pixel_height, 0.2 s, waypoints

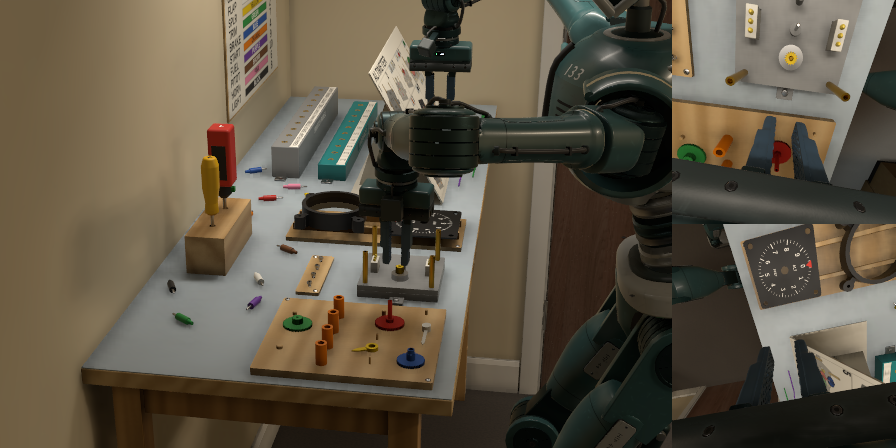R 190 594 2005, 1 100 0, -99 1 17, 24. L 92 729 1631, 1 100 1, 97 0 -26, 19. Base. Camera 809, 0 38 92, 100 1 0

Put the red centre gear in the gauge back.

R439106215 L391269077499494500500 B500500500
